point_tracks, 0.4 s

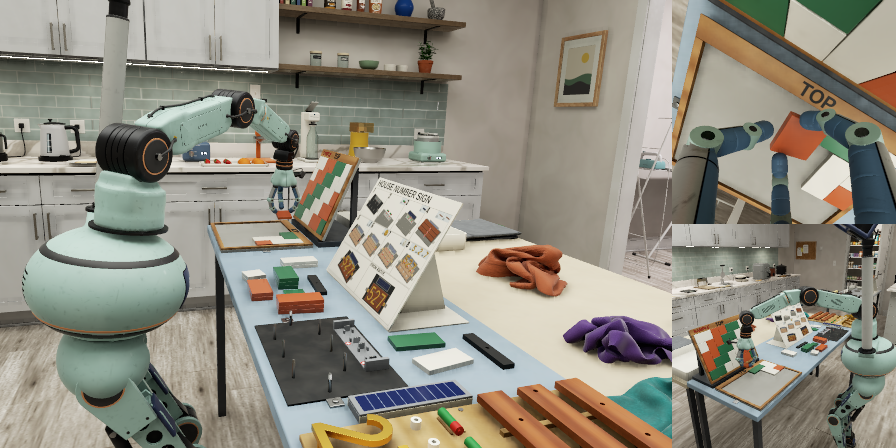R -193 -56 1814, -7 94 34, 30 34 -89, 38, tips 0 -20 143, 28 10 145, -29 11 145. Base. Camera 1232, 3 -98 -21
0: (282.9, 175.4, 1.774)
1: (280.0, 205.1, 1.840)
2: (283.3, 210.2, 1.789)
3: (0.000, -0.020, 0.143)
4: (0.028, 0.010, 0.145)
5: (-0.029, 0.011, 0.145)
base: (0.000, 0.000, 0.000)

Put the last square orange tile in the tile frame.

0: (282.8, 180.8, 1.780)
1: (280.4, 211.3, 1.838)
2: (282.7, 214.9, 1.799)
4: (0.013, 0.008, 0.141)
5: (-0.014, 0.008, 0.141)
